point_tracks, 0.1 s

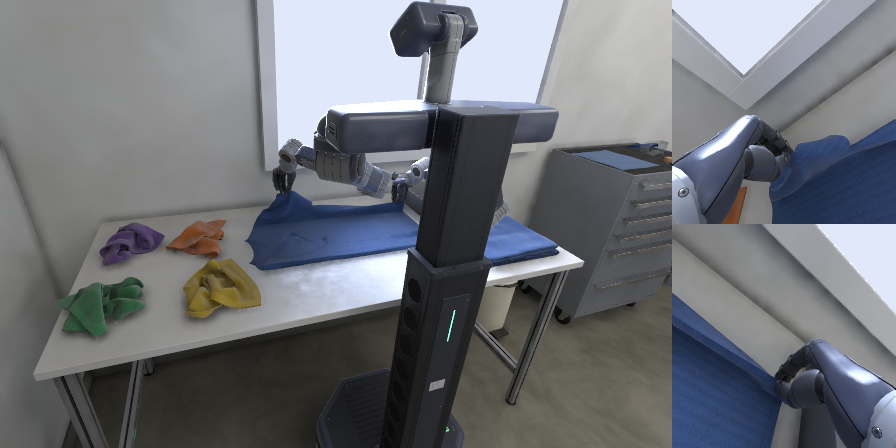R 263 -99 1603, -7 84 54, -33 -53 78, 0, tips 17 43 123, 21 57 127, 7 55 126, -13 48 121, -28 50 109. L -186 -130 1443, -7 85 53, 33 52 -79, 0, tips 15 -50 121, 22 -57 126, 4 -54 125, -12 -48 122, -28 -50 109. Base. Camera 1491, 4 -89 -46
0: (400.3, 175.2, 1.538)
1: (396.6, 201.3, 1.595)
2: (394.5, 199.1, 1.611)
3: (0.017, 0.043, 0.123)
4: (0.021, 0.057, 0.127)
5: (0.007, 0.055, 0.126)
6: (-0.013, 0.048, 0.121)
7: (-0.028, 0.050, 0.109)
10: (287.4, 161.0, 1.379)
11: (288.0, 190.9, 1.435)
12: (286.9, 188.6, 1.450)
13: (0.015, -0.050, 0.121)
14: (0.022, -0.057, 0.126)
15: (0.004, -0.054, 0.125)
16: (-0.012, -0.048, 0.122)
17: (-0.028, -0.050, 0.109)
base: (0.000, 0.000, 0.000)

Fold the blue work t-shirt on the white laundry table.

0: (401.6, 175.9, 1.526)
1: (397.7, 202.0, 1.586)
2: (395.6, 199.6, 1.601)
3: (0.022, 0.080, 0.100)
4: (0.019, 0.030, 0.113)
5: (0.005, 0.042, 0.119)
10: (288.9, 162.3, 1.351)
11: (289.5, 192.5, 1.409)
12: (288.3, 190.0, 1.425)
13: (0.021, -0.079, 0.101)
14: (0.019, -0.030, 0.113)
15: (0.004, -0.043, 0.119)
16: (-0.012, -0.049, 0.122)
